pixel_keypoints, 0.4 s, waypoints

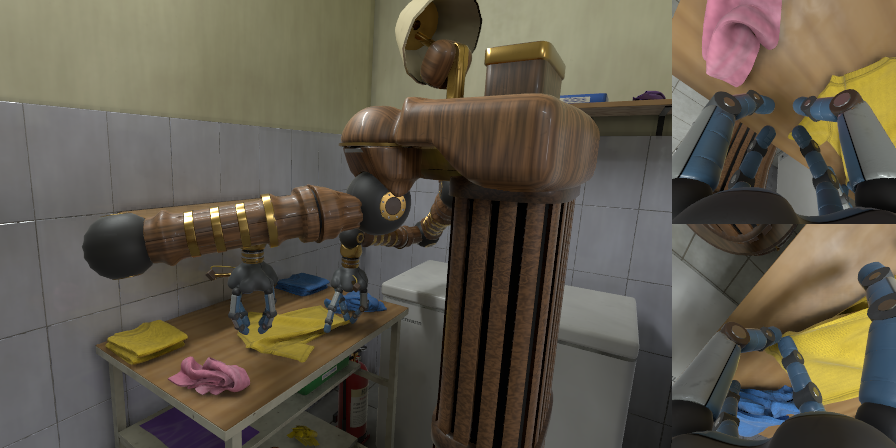R 41 316 1341, -3 98 18, -81 -13 57, 0, tips 0 -18 179, 116 0 177, 2 0 179, -116 0 177. L -225 275 1079, -2 99 17, -81 -12 58, 40, tips 0 30 178, 30 0 179, 0 -30 179, -29 0 179. Base. Camera 592, 3 -98 -17

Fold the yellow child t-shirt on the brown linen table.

R514587496515639496511637496t500525483i500500500m498465473r500500500 L417585500409643502426653498i500500500m500500501r500500500 B500500500
